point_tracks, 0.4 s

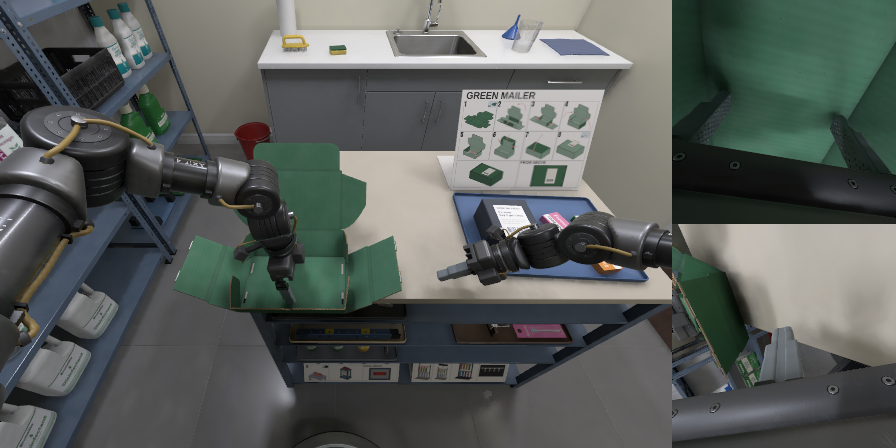R 254 121 689, -76 37 53, 64 51 57, 0. L -106 130 716, 11 67 74, 2 -74 67, 110. Base. Head 0 48. Camera 1522, 0 -67 -74
0: (495.7, 258.6, 0.626)
1: (440.4, 272.5, 0.683)
2: (444.1, 276.0, 0.695)
10: (280.1, 246.5, 0.627)
11: (294.9, 254.6, 0.759)
12: (288.8, 300.4, 0.673)
base: (0.000, 0.000, 0.000)
head: (-0.001, 0.839)

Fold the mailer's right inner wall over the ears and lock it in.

0: (495.7, 258.8, 0.626)
1: (440.4, 272.7, 0.683)
2: (444.0, 276.2, 0.695)
10: (259.4, 225.2, 0.573)
11: (275.8, 238.0, 0.706)
12: (267.0, 285.4, 0.619)
